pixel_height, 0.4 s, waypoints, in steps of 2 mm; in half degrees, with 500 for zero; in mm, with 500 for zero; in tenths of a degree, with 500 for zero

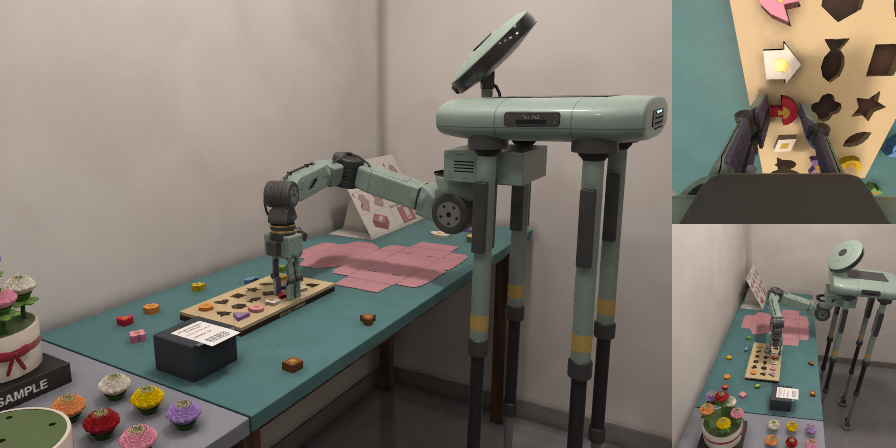R -139 490 1461, 0 100 0, -81 0 59, 40. Base. Camera 1331, 0 22 98, 100 2 0

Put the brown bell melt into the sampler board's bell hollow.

R285282430500499500500 B500500500
